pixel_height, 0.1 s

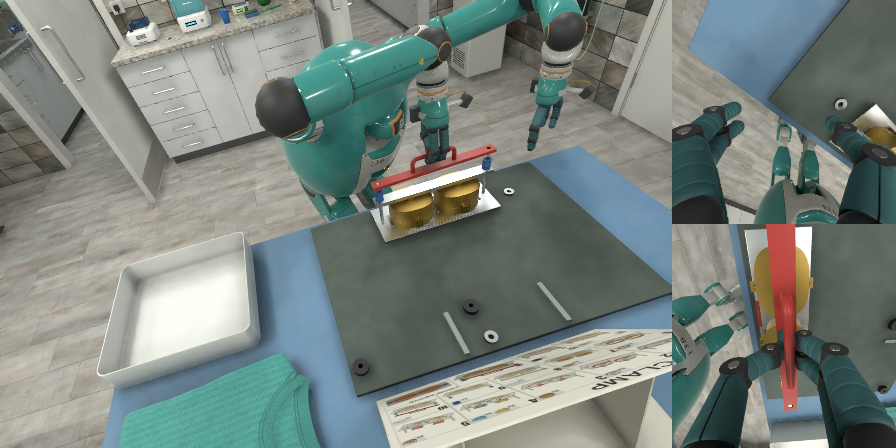R 129 505 687, 1 100 -4, 24 -4 -97, 0, tips 0 1 142, 12 1 144, -12 1 144. L 411 560 797, -1 100 0, -63 -1 -77, 92, tips 0 55 145, 12 -54 146, -12 -53 147. Base. Camera 686, -13 70 71, 98 18 0

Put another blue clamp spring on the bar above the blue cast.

R432159174500500500500t500522484i500482489m500482489 L539132126500500500501t500500500i500500501m500500500 B500500500
